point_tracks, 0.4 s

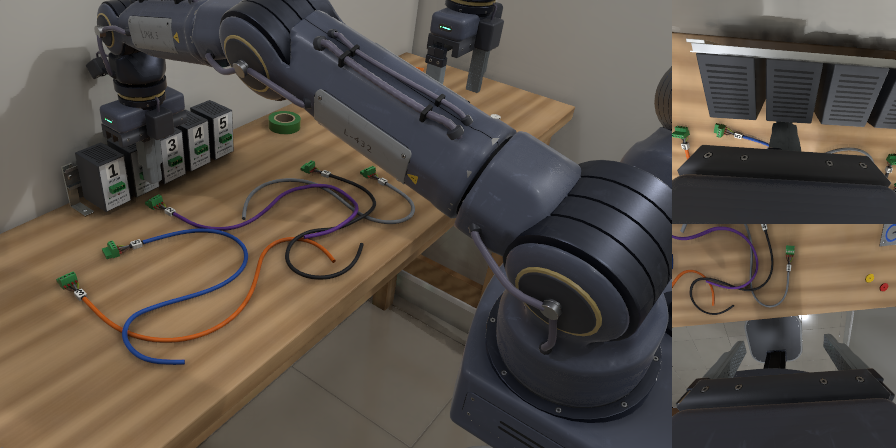R 165 -181 872, -6 81 58, 63 -42 65, 110. L -276 -76 935, -6 81 58, 63 -42 65, 0. Camera 558, 6 -81 -58
0: (468.4, 7.0, 0.803)
1: (428.0, 107.7, 0.830)
2: (474.8, 81.0, 0.915)
10: (141.5, 98.2, 0.865)
11: (156.7, 169.9, 0.941)
12: (145.7, 174.8, 0.928)

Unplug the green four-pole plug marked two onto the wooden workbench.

0: (468.5, 7.0, 0.803)
1: (428.1, 107.7, 0.830)
2: (474.8, 81.0, 0.915)
10: (143.8, 97.9, 0.866)
11: (159.0, 169.5, 0.942)
12: (148.0, 174.6, 0.929)
